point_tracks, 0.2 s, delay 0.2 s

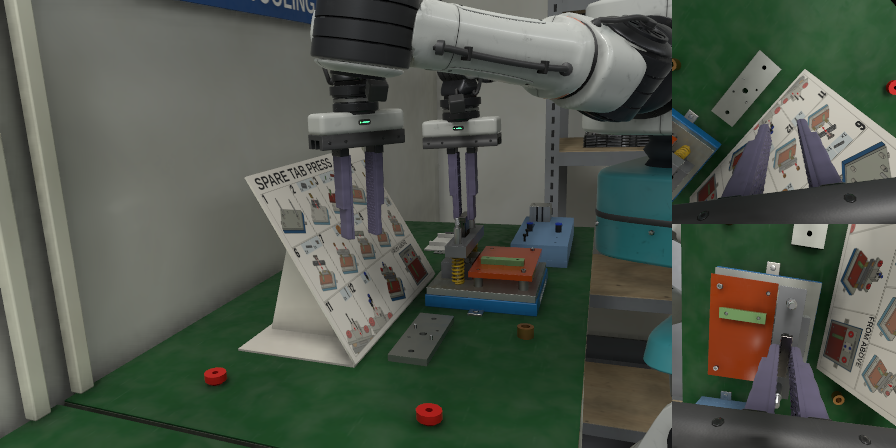R 231 -21 1057, 8 98 20, -91 -1 41, 13. L 37 6 850, 6 97 22, -90 14 -42, 33. Base. Camera 370, -6 -97 -22
0: (461.0, 144.3, 1.032)
1: (472.9, 211.3, 1.050)
2: (454.5, 211.3, 1.064)
10: (356.4, 143.5, 0.824)
11: (344.0, 229.6, 0.839)
12: (376.3, 224.3, 0.861)
base: (0.000, 0.000, 0.000)

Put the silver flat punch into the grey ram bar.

0: (461.5, 146.1, 1.033)
1: (469.8, 213.0, 1.053)
2: (458.7, 213.0, 1.061)
10: (356.4, 143.6, 0.824)
11: (344.1, 229.7, 0.839)
12: (376.4, 224.3, 0.861)
